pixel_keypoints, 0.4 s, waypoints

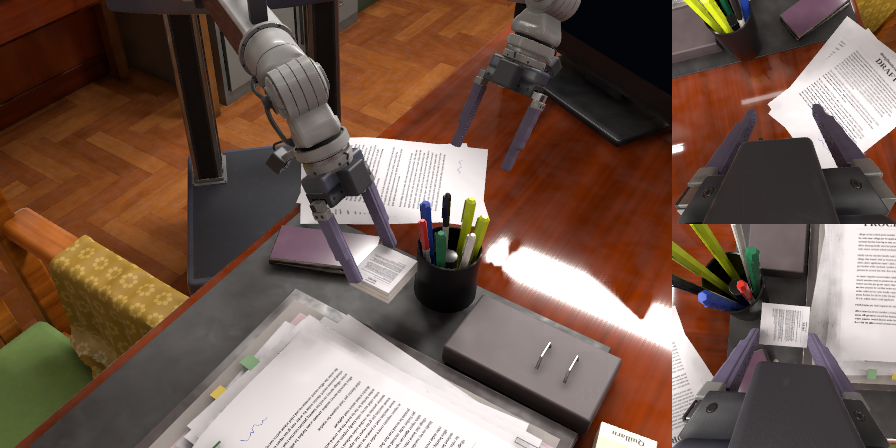R 45 41 907, 38 84 39, -59 55 -59, 69. L 222 -111 1055, -36 89 28, -71 -46 53, 80. Camera 729, -2 -75 -66

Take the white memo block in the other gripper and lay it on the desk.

R499317412553427418516478420 L689175427625282433683318430
